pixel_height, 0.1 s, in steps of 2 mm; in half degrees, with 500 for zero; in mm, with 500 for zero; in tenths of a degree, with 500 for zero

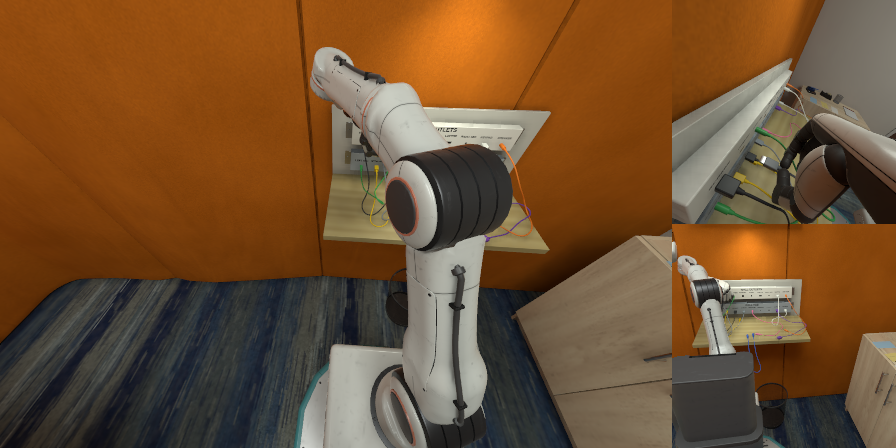R 146 387 633, 9 98 20, 99 -6 -13, 0, tips 25 54 154, 27 76 156, 9 63 94, -14 59 84, -31 58 76. Base. Camera 1418, 0 74 67, 100 0 0

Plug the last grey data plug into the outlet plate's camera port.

R380152517501501502500t500503499i500497499m500500499r500500499l501500499 B500500500
